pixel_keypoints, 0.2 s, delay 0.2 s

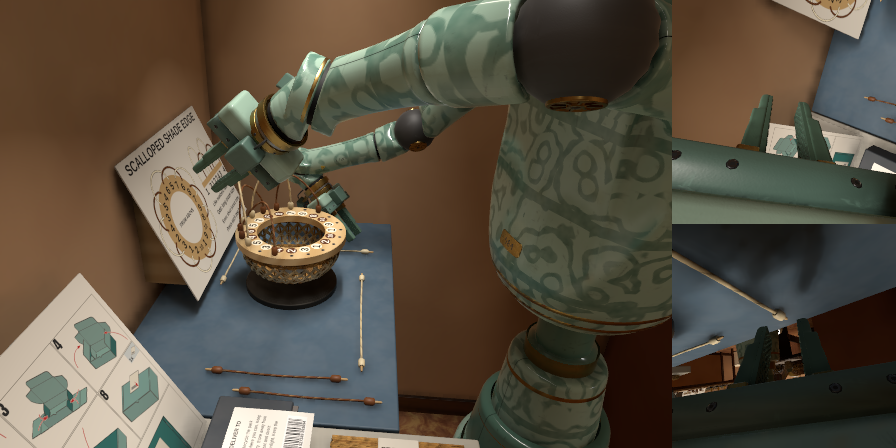R 41 22 1288, 61 79 7, 44 -41 80, 28. L -166 -67 704, -72 36 59, 63 70 33, 24. Base. Camera 651, 3 -89 -46

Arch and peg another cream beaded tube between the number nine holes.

R489458499515522499522510499 L433362500 B500500500
